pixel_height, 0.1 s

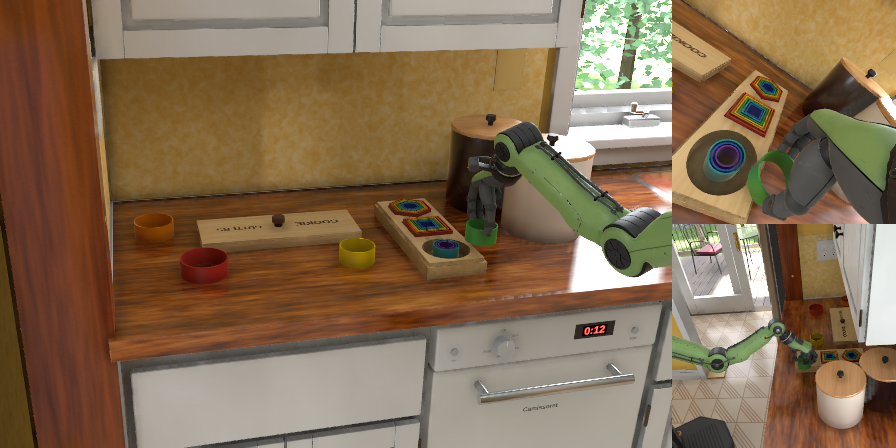R 308 619 1479, 0 100 0, -15 0 99, 57, tips 16 8 124, 24 79 125, 6 80 125, -10 43 56. Base. Camera 710, 1 39 92, 100 -2 0

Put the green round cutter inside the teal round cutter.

R457221091500483500485t500511499i499494499m500494499r500500500 B500500500
